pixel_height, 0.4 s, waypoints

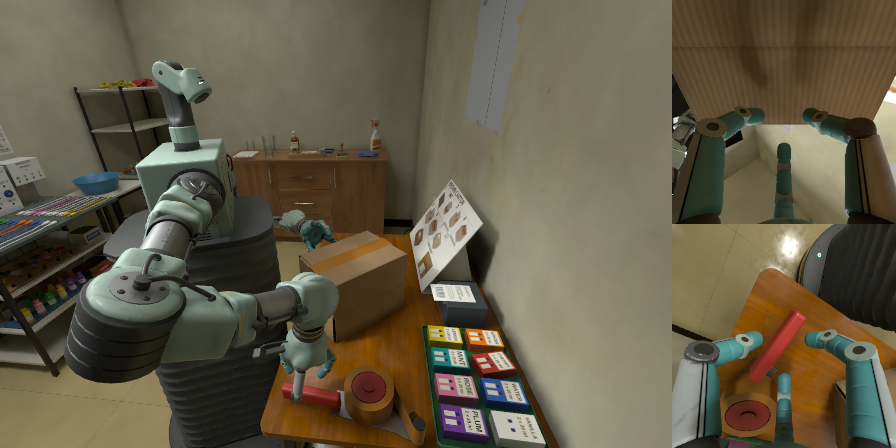R -92 581 443, -16 98 6, 12 -5 99, 60, tips 0 -36 145, 30 18 145, -37 22 146. L -38 489 869, 56 -6 -83, 74 50 46, 49, tips 0 33 147, 28 -17 146, -28 -16 147. Base. Camera 662, -1 44 90, 100 3 0

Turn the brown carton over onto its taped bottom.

R323353114532440500510t500492502i507504502m500500501 L329247155500500500501t500501500i500500501m500500500 B500500500
